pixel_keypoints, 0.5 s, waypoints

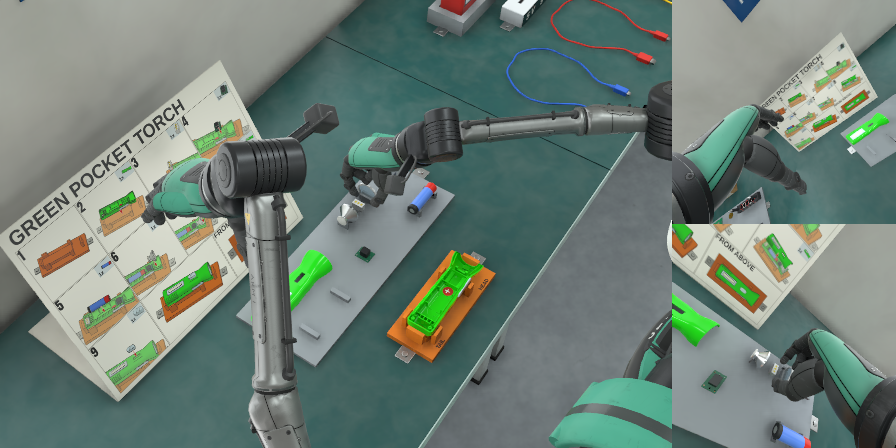R 46 -48 1450, -5 60 80, -84 -45 28, 13, tips 15 27 125, 15 67 126, 7 43 74, -10 40 66, -21 39 60. L -135 8 989, 0 62 78, 75 52 -41, 96, tips 15 12 123, 21 -106 124, 4 -106 125, -12 -107 122, -28 -104 102. Camera 1157, 1 -62 -79

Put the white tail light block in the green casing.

R526394515525468516516460513t500509500i501489500m500500500r500500500l501500500 L365400500
